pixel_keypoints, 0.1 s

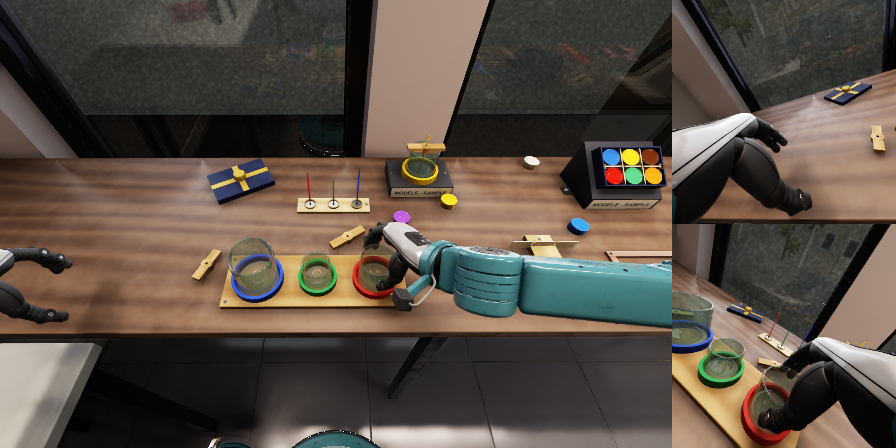R 73 71 549, -34 50 79, -18 -86 47, 63, tips 16 8 124, 21 85 125, 4 86 125. L -426 100 470, 26 40 88, 41 77 -48, 73, tips 15 -3 124, 21 -91 126, 4 -91 125. Base. Head 0 51. Camera 1392, 0 -63 -78

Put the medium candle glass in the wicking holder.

R575510501546593498534525503t500498500i500503500m500503500 L129562501223639498225555503t500500500i500501499m500500500 B500500500
